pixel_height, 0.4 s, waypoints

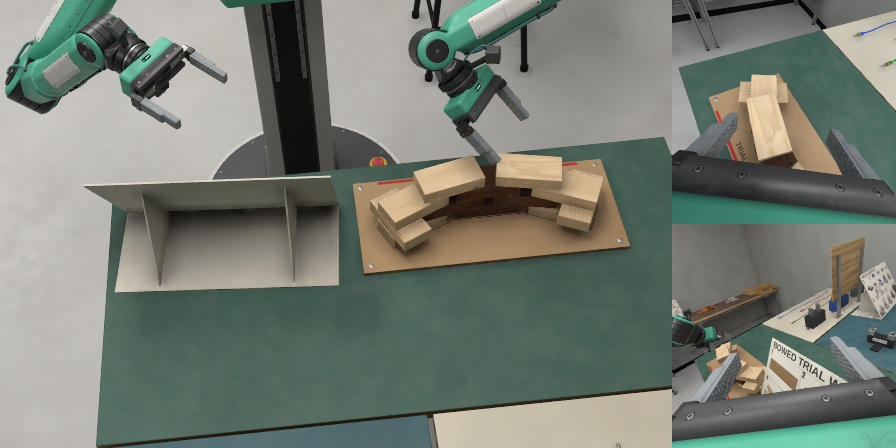R -290 1146 1168, 81 15 -57, -58 4 -81, 110. L 238 1311 1212, 64 67 -38, -51 0 -86, 110. Base. Camera 1516, -4 79 61, 100 5 0

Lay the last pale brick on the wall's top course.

L499121240499523499500 B500500500
